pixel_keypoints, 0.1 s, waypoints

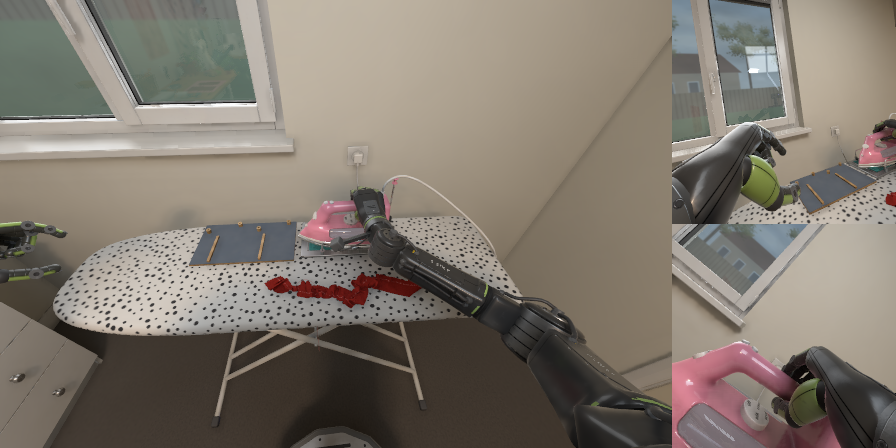R 60 -52 710, -9 0 100, -13 -99 -2, 20, tips 15 31 124, 22 68 125, 4 63 125, -13 60 120, -28 72 110. L -504 48 436, 62 11 78, 1 99 -15, 29, tips 15 -16 124, 15 -77 125, 6 -44 75, -10 -40 66, -21 -39 59. Base. Head -6 43. Camera 1433, 0 -73 -68

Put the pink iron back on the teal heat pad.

R528468493521495497517447491t500472501i500521500m500526501r500530502l502517500 L114536500217557501220520499t500500500i500500500m500500500r500500499l500500500 B500500500 E499500
